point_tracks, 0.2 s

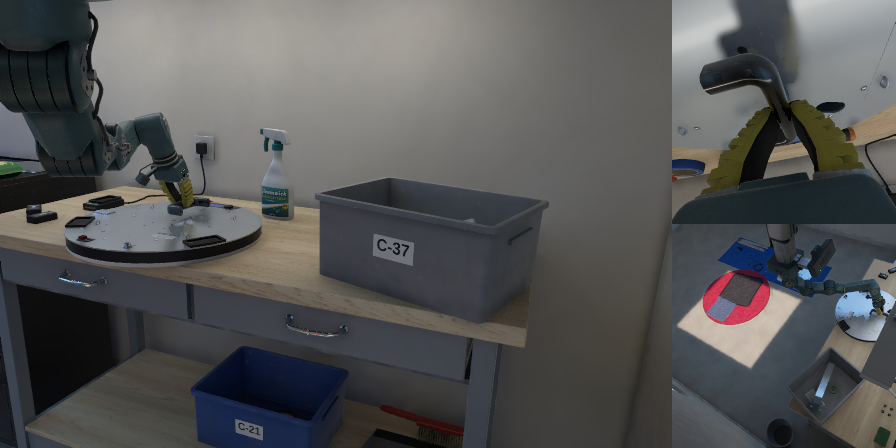R -424 -58 1423, 13 78 62, -93 -12 35, 12. Base. Camera 398, 3 -96 -26
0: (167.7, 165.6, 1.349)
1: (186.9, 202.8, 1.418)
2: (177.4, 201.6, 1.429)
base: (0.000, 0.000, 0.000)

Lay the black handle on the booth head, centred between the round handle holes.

0: (167.9, 169.7, 1.352)
1: (186.2, 206.5, 1.422)
2: (178.5, 205.5, 1.431)
